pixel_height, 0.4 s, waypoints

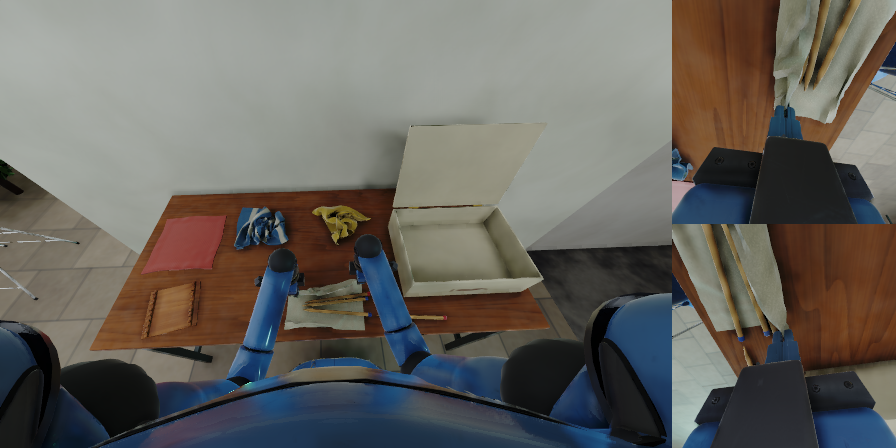R 89 764 319, 0 100 0, -5 0 100, 3. L -148 783 285, 0 100 0, 4 0 -100, 3. Base. Camera 858, 0 80 60, 100 0 0

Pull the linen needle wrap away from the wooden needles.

R356265051500500500501 L293278039500500500502 B500500500
